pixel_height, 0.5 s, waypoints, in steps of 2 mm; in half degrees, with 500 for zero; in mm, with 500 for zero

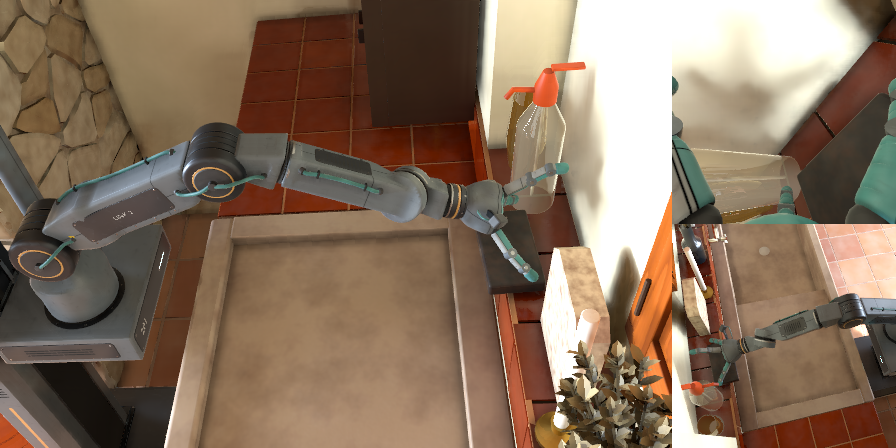R 264 909 829, 95 31 0, -31 95 0, 142, tips 0 -109 127, 93 58 129, -93 59 130. Camera 2044, -8 73 68, 99 11 0

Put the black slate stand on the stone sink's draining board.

R499219564500500500500t500520516i485488513m512489510
